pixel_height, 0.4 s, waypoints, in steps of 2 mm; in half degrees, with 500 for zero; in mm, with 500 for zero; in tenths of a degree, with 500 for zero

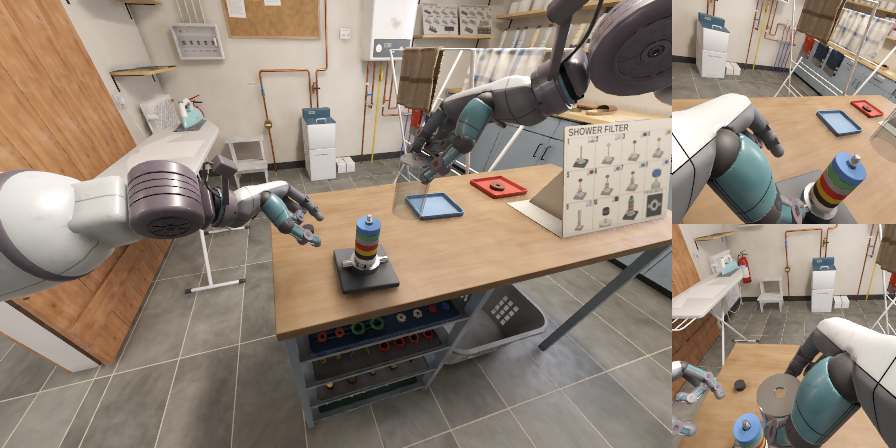R 150 159 387, -57 82 -6, -11 0 99, 34, tips 21 21 153, 22 94 155, 9 56 79. L -44 291 376, 76 65 -3, -3 -1 -100, 39, tips 22 -17 153, 21 -99 154, 9 -54 93. Base. Camera 1285, 0 61 80, 100 0 0

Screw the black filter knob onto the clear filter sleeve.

R382157571500501500485t501515498i502485498m500500500 L314225497500500500501t500500500i501500500m500500500 B500500500
